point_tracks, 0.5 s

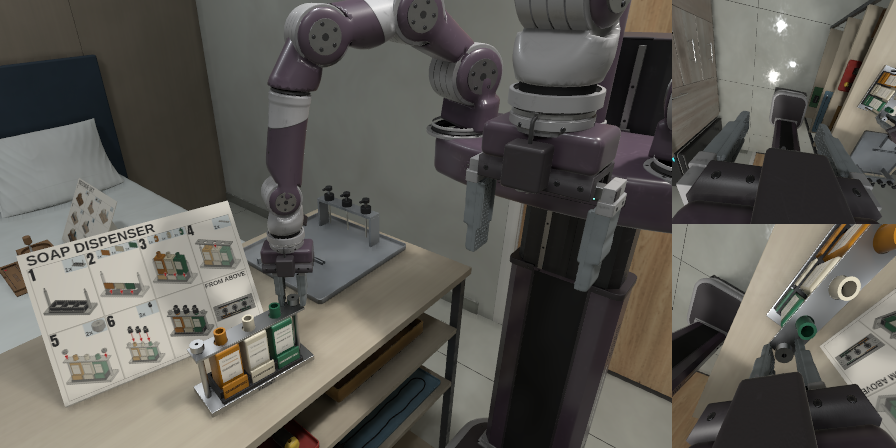R -87 147 927, 5 89 45, -100 2 6, 31. L 180 27 433, 4 89 46, -71 -29 64, 94. Base. Camera 692, -4 -89 -45
0: (286.0, 244.5, 0.873)
1: (304.4, 296.5, 0.926)
2: (278.9, 296.9, 0.928)
10: (548.8, 125.1, 0.379)
11: (472.4, 233.0, 0.470)
12: (592.5, 273.5, 0.397)
base: (0.000, 0.000, 0.000)

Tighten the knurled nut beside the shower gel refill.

0: (286.0, 244.9, 0.872)
1: (298.5, 290.1, 0.946)
2: (284.3, 304.0, 0.907)
10: (548.8, 125.2, 0.379)
11: (472.3, 233.2, 0.469)
12: (592.5, 273.7, 0.397)
